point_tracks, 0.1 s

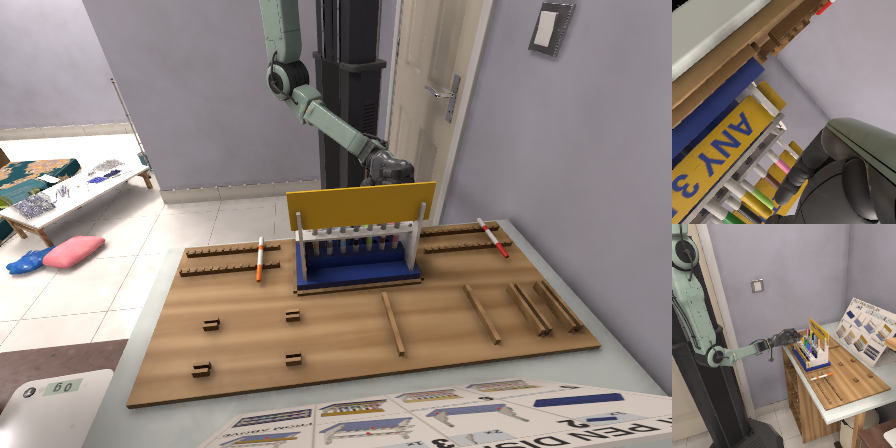R 73 -61 630, -57 32 -76, 82 28 -50, 3, tips 19 40 148, 21 73 150, 8 52 85, -14 48 79. Base. Camera 489, -1 -79 -62
0: (396.8, 180.0, 0.720)
1: (366.4, 191.4, 0.636)
2: (376.7, 194.1, 0.624)
3: (0.019, 0.040, 0.148)
4: (0.021, 0.073, 0.150)
5: (0.008, 0.052, 0.085)
6: (-0.014, 0.048, 0.079)
base: (0.000, 0.000, 0.000)

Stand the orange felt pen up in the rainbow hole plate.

0: (398.0, 169.5, 0.702)
1: (364.8, 185.2, 0.625)
2: (374.9, 188.6, 0.613)
5: (0.007, 0.051, 0.089)
